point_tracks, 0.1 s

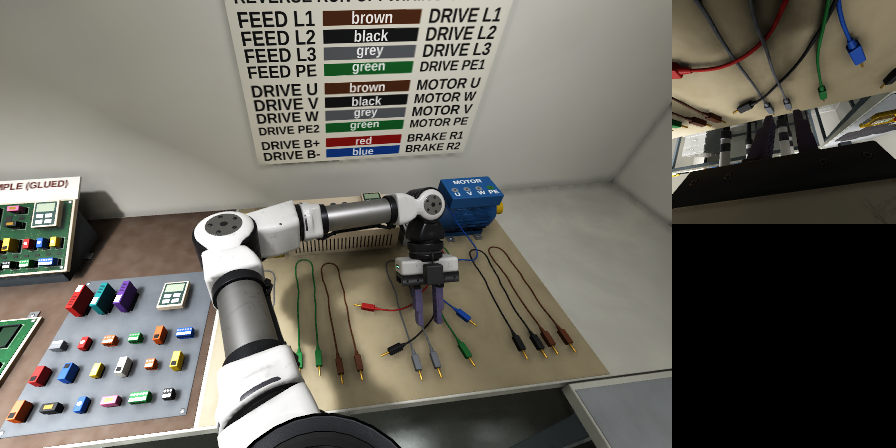R 184 185 592, 7 100 6, 100 -7 7, 26. Base. Head -6 43. Camera 606, 0 -73 -69
0: (424.5, 256.6, 0.585)
1: (416.2, 317.5, 0.590)
2: (438.8, 315.3, 0.594)
base: (0.000, 0.000, 0.000)
head: (-0.099, 0.759)

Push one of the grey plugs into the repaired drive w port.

0: (425.8, 263.6, 0.592)
1: (419.4, 325.4, 0.588)
2: (442.0, 322.9, 0.592)
